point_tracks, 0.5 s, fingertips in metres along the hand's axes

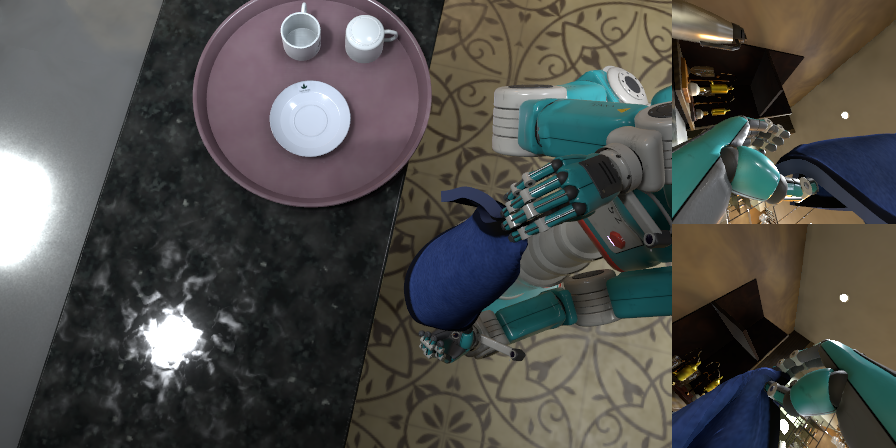R 155 5 523, -80 48 37, -41 1 -91, 5, tips 10 24 81, 13 39 83, 2 40 84, -8 31 81, -18 33 72. L 153 140 812, -17 -59 -79, 74 -61 30, 43, tips 10 -4 83, 14 -57 83, 3 -58 83, -8 -58 80, -18 -59 72. Camera 1995, 0 -21 -98
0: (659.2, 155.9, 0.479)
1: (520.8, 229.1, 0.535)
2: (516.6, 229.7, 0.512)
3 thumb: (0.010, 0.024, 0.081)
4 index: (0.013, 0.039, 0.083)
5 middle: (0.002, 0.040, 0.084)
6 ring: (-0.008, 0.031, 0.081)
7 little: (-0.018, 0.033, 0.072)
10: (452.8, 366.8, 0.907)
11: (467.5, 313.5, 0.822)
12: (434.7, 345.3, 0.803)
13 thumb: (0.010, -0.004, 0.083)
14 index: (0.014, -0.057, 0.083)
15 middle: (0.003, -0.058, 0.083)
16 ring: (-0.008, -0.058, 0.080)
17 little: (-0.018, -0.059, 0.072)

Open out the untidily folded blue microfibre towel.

0: (659.0, 155.6, 0.479)
1: (520.2, 228.9, 0.532)
2: (516.8, 229.4, 0.514)
3 thumb: (0.012, 0.035, 0.077)
4 index: (0.013, 0.029, 0.080)
5 middle: (0.003, 0.034, 0.081)
6 ring: (-0.008, 0.031, 0.080)
10: (453.0, 360.0, 0.887)
11: (468.3, 304.3, 0.802)
12: (434.1, 337.1, 0.783)
14 index: (0.014, -0.058, 0.083)
16 ring: (-0.008, -0.055, 0.080)
17 little: (-0.018, -0.057, 0.072)
